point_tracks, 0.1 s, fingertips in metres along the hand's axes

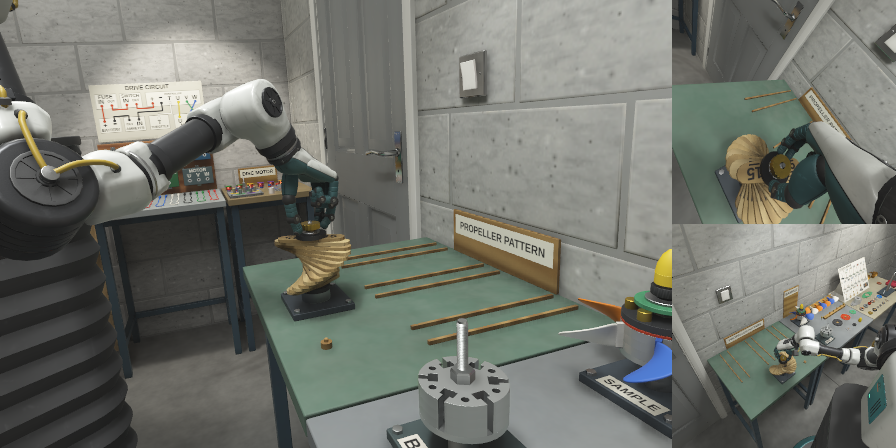R -46 -1 777, 7 97 22, 69 -20 70, 38, tips 15 20 124, 24 73 125, 6 73 125, -10 39 64, -22 40 57. Base. Camera 322, -7 -97 -22
0: (303.1, 153.2, 0.751)
1: (296.2, 226.0, 0.757)
2: (320.6, 219.3, 0.798)
3 thumb: (0.015, 0.020, 0.124)
4 index: (0.024, 0.073, 0.125)
5 middle: (0.006, 0.073, 0.125)
6 ring: (-0.010, 0.039, 0.064)
7 little: (-0.022, 0.040, 0.057)
base: (0.000, 0.000, 0.000)

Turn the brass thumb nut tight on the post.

0: (302.7, 152.5, 0.751)
1: (302.5, 225.8, 0.750)
2: (313.8, 218.1, 0.805)
3 thumb: (0.015, 0.019, 0.124)
4 index: (0.023, 0.073, 0.125)
6 ring: (-0.010, 0.039, 0.065)
7 little: (-0.022, 0.040, 0.059)
